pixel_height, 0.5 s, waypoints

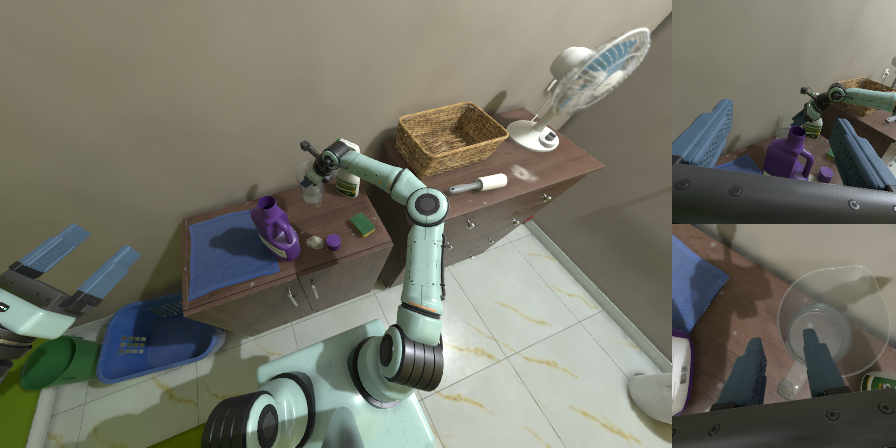R -107 636 591, -48 81 32, 47 -7 88, 38. L -367 315 156, 34 7 94, 94 3 -35, 94. Camera 808, 0 85 53, 100 0 0

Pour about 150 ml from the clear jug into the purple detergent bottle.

R300185113500498500500 L100244493
